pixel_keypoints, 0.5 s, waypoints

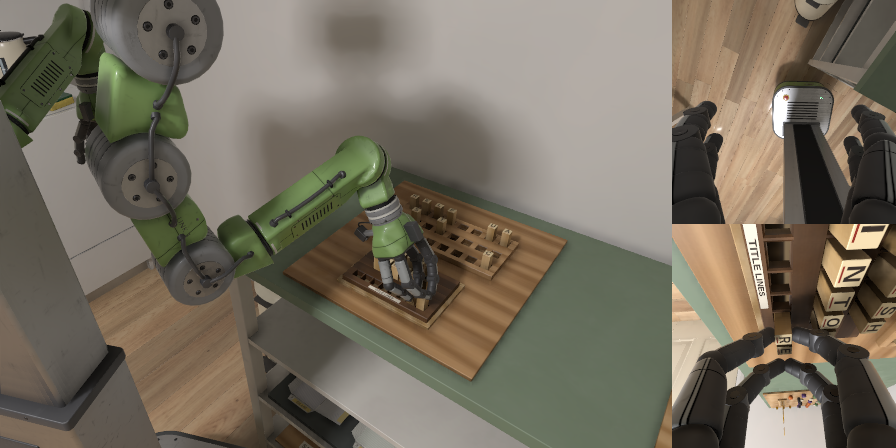R 149 118 866, 42 86 28, 63 -50 59, 12, tips 19 -14 146, 18 14 146, -18 6 147, -18 -5 146. L -454 -137 1012, 2 81 58, 97 13 -21, 126, tips 18 74 147, 18 -74 147, -18 -74 147, -18 74 147. Base. Camera 665, -2 -81 -58

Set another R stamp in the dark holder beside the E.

R556511499577607496588587501t500495500i500504500m500505500r500495500 L265318500 B500500500
